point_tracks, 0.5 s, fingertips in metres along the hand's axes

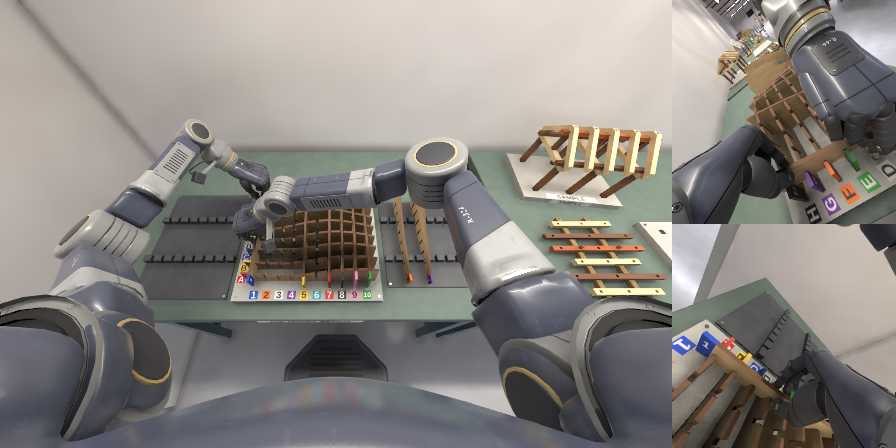R -235 35 663, -4 40 92, -100 -1 -4, 12, tips 15 34 124, 24 60 125, 6 61 125, -10 41 61, -22 40 56. L -234 -82 712, 1 57 82, -100 -1 2, 0, tips 15 -38 125, 16 -53 126, 7 -45 63, -10 -43 56, -22 -42 51. Base. Head 0 57. Camera 663, 0 -54 -84
0: (241.6, 217.9, 0.553)
1: (261.0, 234.9, 0.663)
2: (250.0, 234.8, 0.662)
3 thumb: (0.015, 0.034, 0.124)
4 index: (0.024, 0.060, 0.125)
5 middle: (0.006, 0.061, 0.125)
6 ring: (-0.010, 0.041, 0.061)
7 little: (-0.022, 0.040, 0.056)
10: (249.0, 168.2, 0.614)
11: (258.3, 197.3, 0.713)
12: (264.6, 197.3, 0.712)
13 thumb: (0.015, -0.038, 0.125)
14 index: (0.016, -0.053, 0.126)
15 middle: (0.007, -0.045, 0.063)
16 ring: (-0.010, -0.043, 0.056)
17 little: (-0.022, -0.042, 0.051)
base: (0.000, 0.000, 0.000)
head: (0.001, 1.000)

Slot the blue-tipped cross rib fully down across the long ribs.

0: (239.2, 215.2, 0.539)
1: (259.5, 233.5, 0.649)
2: (248.4, 233.4, 0.648)
4 index: (0.024, 0.059, 0.125)
5 middle: (0.006, 0.059, 0.125)
6 ring: (-0.010, 0.041, 0.066)
7 little: (-0.021, 0.039, 0.059)
10: (249.1, 168.1, 0.614)
11: (258.4, 197.3, 0.712)
12: (264.6, 197.3, 0.712)
13 thumb: (0.017, -0.059, 0.116)
14 index: (0.021, -0.032, 0.117)
15 middle: (0.007, -0.044, 0.063)
